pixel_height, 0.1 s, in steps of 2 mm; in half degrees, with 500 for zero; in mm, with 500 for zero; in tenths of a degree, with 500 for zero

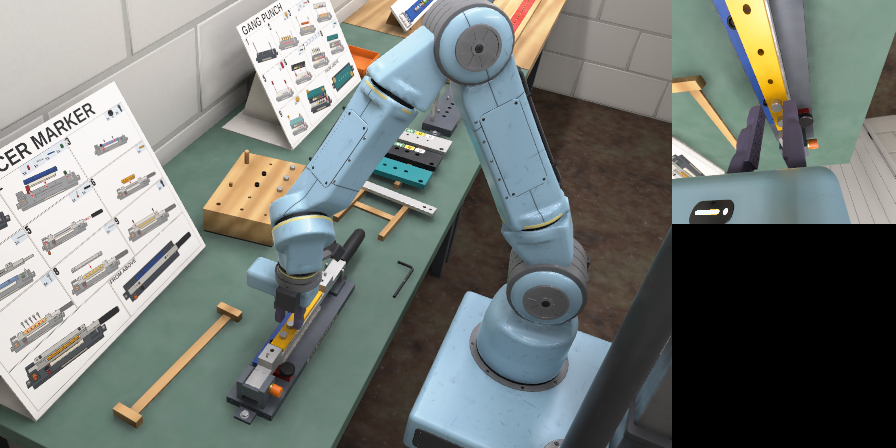R 3 780 740, 0 100 0, 92 0 -40, 21. Base. Camera 1717, 5 62 78, 100 -9 0

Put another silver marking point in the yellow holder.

R294302473500501500500 B500500500
